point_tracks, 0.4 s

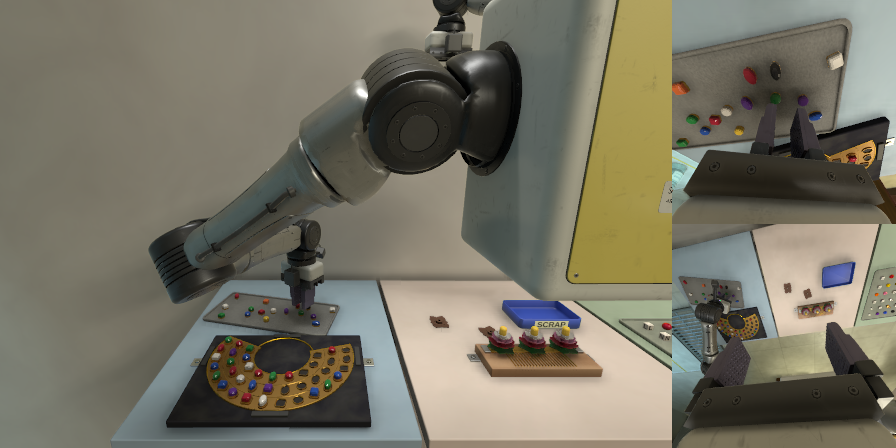R 254 -329 814, -1 97 25, 100 0 2, 94. L -82 190 869, 0 97 26, 82 14 -55, 21. Camera 456, 1 -97 -25
0: (448.5, 25.0, 0.784)
1: (419.7, 81.9, 0.813)
2: (468.2, 82.4, 0.816)
10: (300.7, 253.8, 0.839)
11: (308.4, 301.5, 0.858)
12: (295.6, 297.2, 0.880)

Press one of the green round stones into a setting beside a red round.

0: (448.5, 25.1, 0.784)
1: (419.7, 82.0, 0.813)
2: (468.2, 82.5, 0.816)
10: (299.4, 257.7, 0.856)
11: (306.6, 304.4, 0.876)
12: (294.1, 300.0, 0.898)
